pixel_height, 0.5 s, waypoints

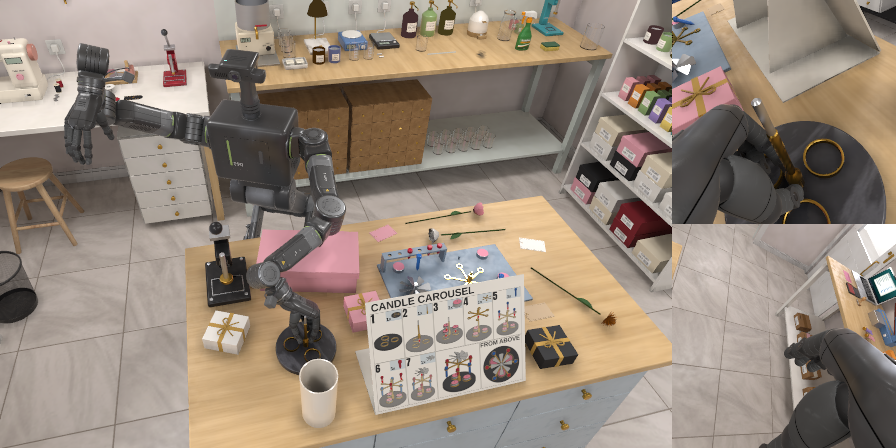R -611 732 1099, 0 100 0, -21 0 -98, 96, tips 15 -12 123, 21 106 124, 4 106 125, -13 107 122, -28 104 102. L -56 1145 796, 5 93 -37, -99 0 -11, 5, tips 15 -31 124, 16 -58 126, 6 -44 74, -10 -40 66, -22 -39 59. Base. Camera 1186, 1 67 74, 100 -2 0

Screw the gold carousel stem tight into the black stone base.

R098147454 L306338041500563501495t501493498i501507497m500500495r500500495l501499495 B500500500
